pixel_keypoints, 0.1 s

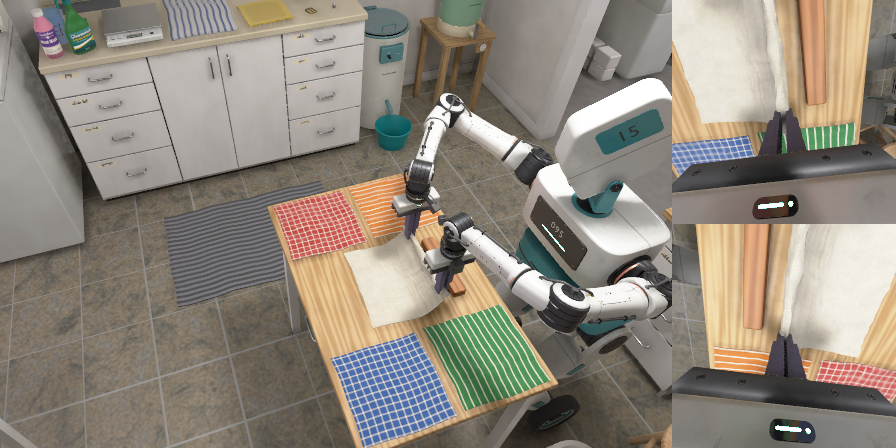R 228 30 1582, -1 67 75, -94 24 -23, 2. L 299 180 1448, -1 67 75, 94 -25 24, 8. Base. Camera 2077, 1 -66 -75

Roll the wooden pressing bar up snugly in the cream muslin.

R584471504581510503577511504 L619552505614588504608591505 B500500500
